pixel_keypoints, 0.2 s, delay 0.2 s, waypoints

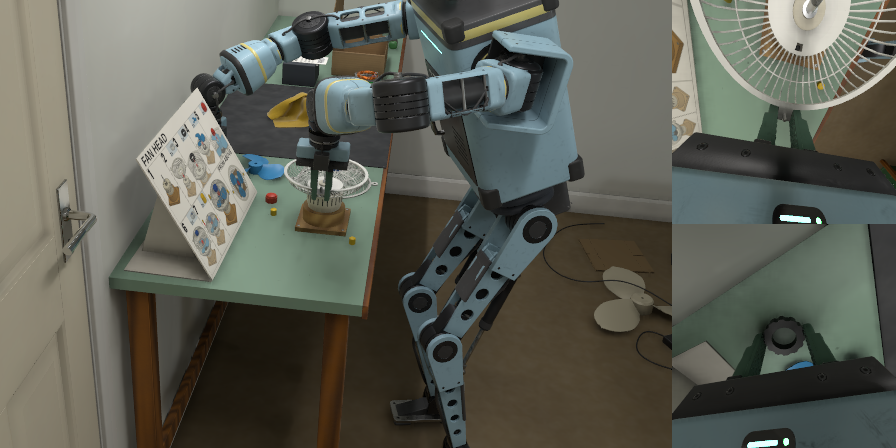R -333 -155 2266, -6 87 49, 36 -44 82, 53. L -34 -66 1904, -6 88 47, 99 10 -6, 17. Base. Camera 991, 6 -87 -48

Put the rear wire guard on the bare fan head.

R373348501368417502379404498 L486380500487455501479454500 B500500500
